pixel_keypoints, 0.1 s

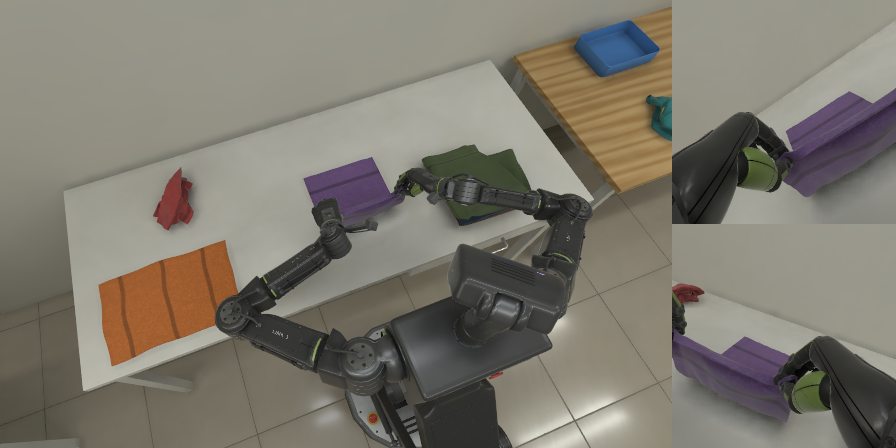R 195 -94 1252, -49 41 77, -44 -88 18, 0, tips 12 51 119, 21 55 125, 2 59 127, -13 49 122, -27 51 109. L -5 -24 1226, 6 16 98, 29 94 -18, 0, tips 17 -47 121, 16 -62 125, 4 -56 124, -13 -53 121, -28 -55 110. Base. Camera 2066, -2 -43 -90

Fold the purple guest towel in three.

R590435507566469505563460506t509527483i499477489m503484491r500500500l500500500 L497486507501503506500494506t504470481i504525490m501509495r500500500l500500500 B500500500
